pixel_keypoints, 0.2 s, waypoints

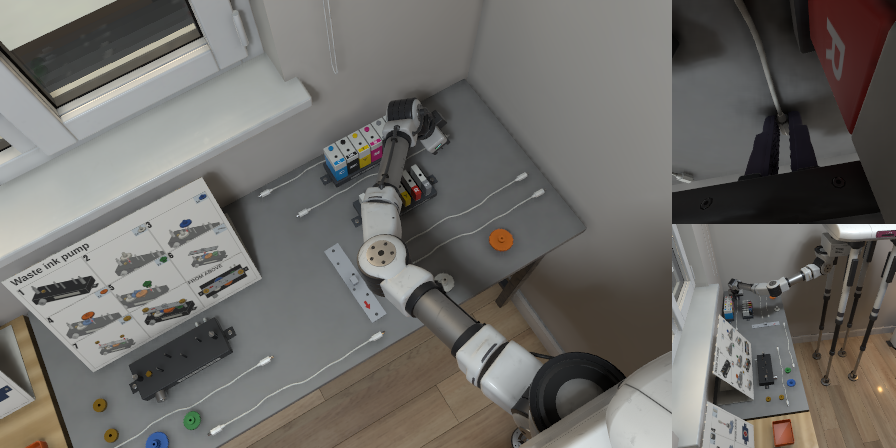R 254 -209 1395, 49 9 87, -49 -79 36, 11. Base. Camera 1245, -8 -38 -92

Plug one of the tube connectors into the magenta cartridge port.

R585353494604375496600366493 B500500500
